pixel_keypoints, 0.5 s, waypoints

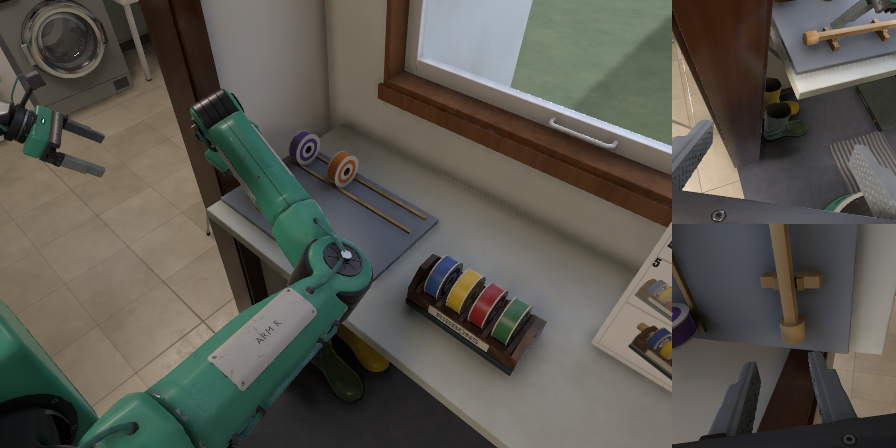R -197 -123 1011, 4 32 95, -61 76 -23, 40. L -480 -143 941, 71 28 65, 34 67 -66, 110. Camera 741, -3 -70 -71

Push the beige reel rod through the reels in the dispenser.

R395384535417407531399436532 L195356500
